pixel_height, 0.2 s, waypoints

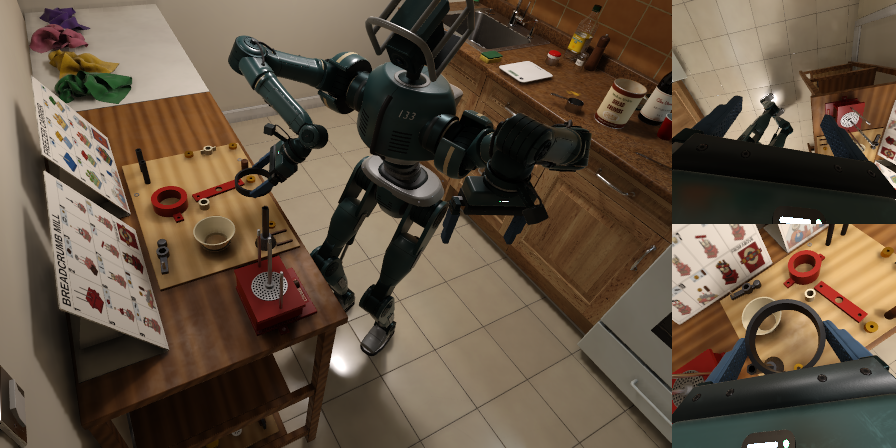R -137 795 944, -70 71 -5, -7 0 100, 103. L 315 556 553, 0 100 0, -100 0 -7, 110. Base. Camera 989, 7 71 71, 99 -10 0

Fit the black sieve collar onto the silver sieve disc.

R258186219500489500490 L477235433 B500500500
